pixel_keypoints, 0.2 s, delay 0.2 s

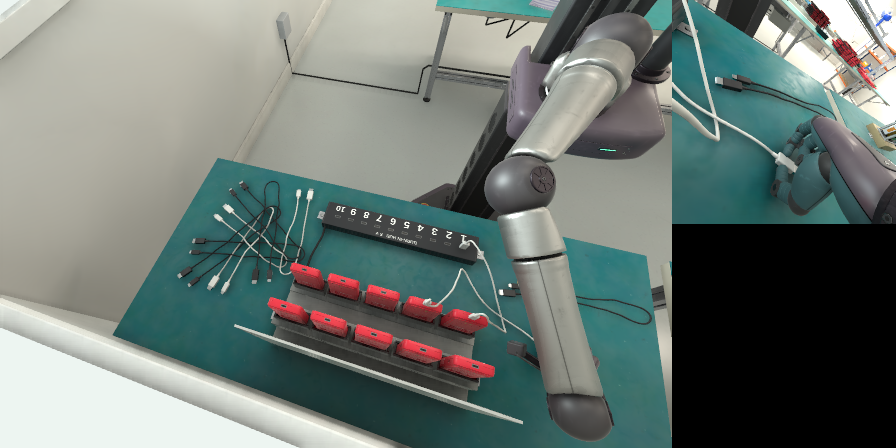R 462 280 679, 14 42 90, 68 -70 22, 5, tips 18 33 106, 18 60 108, 7 45 65, -10 41 58, -22 41 52. Base. Camera 754, -6 -45 -89

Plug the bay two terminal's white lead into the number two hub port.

R758668506723679506726669504t500502499i501496498m500500500r500502499l500501499 B500500500
